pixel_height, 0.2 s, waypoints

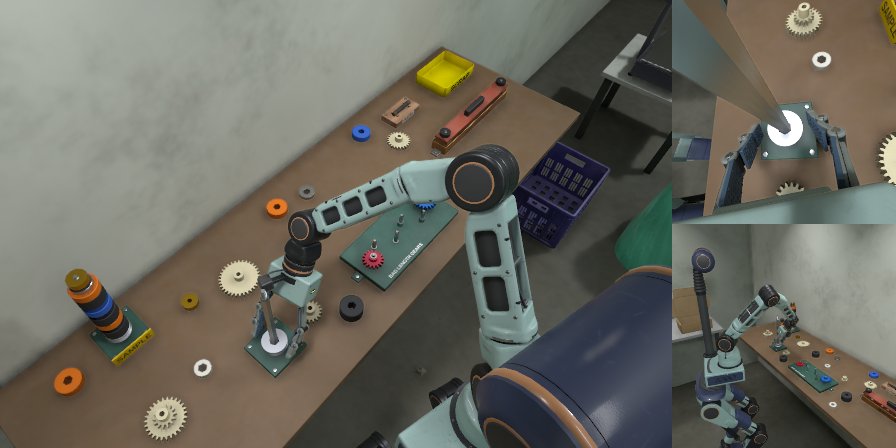R -125 1023 447, -29 84 -46, -85 -1 53, 78. Base. Camera 1071, 1 80 59, 100 -1 0

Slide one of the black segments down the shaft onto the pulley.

R275334051500500500500 B500500500
